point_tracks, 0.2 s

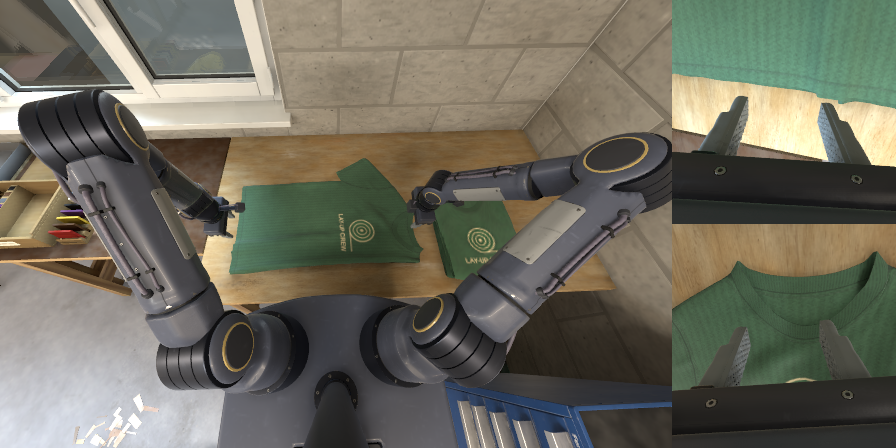R 266 -27 840, -1 30 95, 3 95 -30, 60. L -357 6 821, -1 30 95, 4 95 -30, 60. Base. Head -2 61. Camera 1585, 0 -48 -88
0: (424.8, 201.8, 0.726)
1: (410.9, 204.3, 0.852)
2: (413.8, 226.1, 0.828)
10: (212.0, 212.9, 0.707)
11: (227.8, 236.4, 0.810)
12: (229.9, 213.7, 0.833)
base: (0.000, 0.000, 0.000)
head: (-0.042, 1.064)

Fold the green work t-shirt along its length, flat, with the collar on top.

0: (421.0, 191.1, 0.745)
1: (407.9, 196.7, 0.871)
2: (411.0, 217.5, 0.844)
10: (214.6, 201.5, 0.726)
11: (229.2, 227.3, 0.825)
12: (231.7, 205.7, 0.852)
base: (0.000, 0.000, 0.001)
head: (-0.044, 1.063)
